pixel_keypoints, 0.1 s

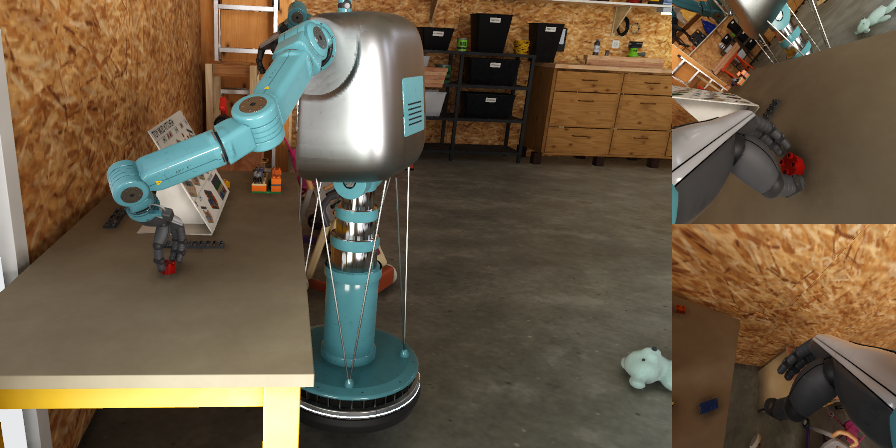R -239 -547 2056, -5 95 31, -87 -19 46, 40, tips 15 19 124, 21 74 125, 4 74 125. L -361 80 1246, -5 95 31, -28 29 -92, 42, tips 15 -18 124, 22 -75 125, 4 -75 125. Base. Camera 1223, 5 -95 -31

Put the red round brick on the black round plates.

R433218500440271499425270501t500499500i500500500m500500500 L331477501329562509338551494t500489500i500511500m500512500
